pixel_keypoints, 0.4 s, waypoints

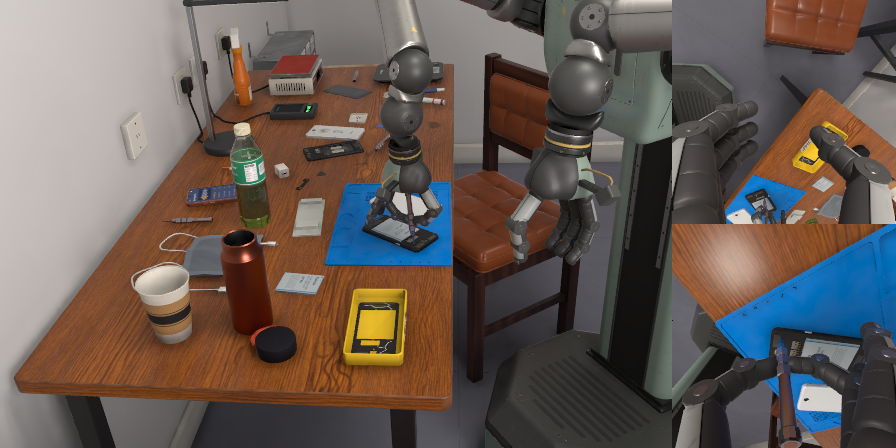R 146 -2 1404, 13 82 56, -86 -19 48, 5, tips 0 -13 129, 23 81 144, 0 10 131, -23 81 144. L 289 35 1012, -8 90 42, -91 10 -40, 52, tips 0 36 145, 23 -34 146, 0 -34 146, -23 -34 146. Base. Camera 770, -8 -87 -49

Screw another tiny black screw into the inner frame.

R572419498577497504568499494t500521484i500501500m500467469r500501500 L722415500682540499725530501t500500500i500500500m500500500r500500500 B500500500
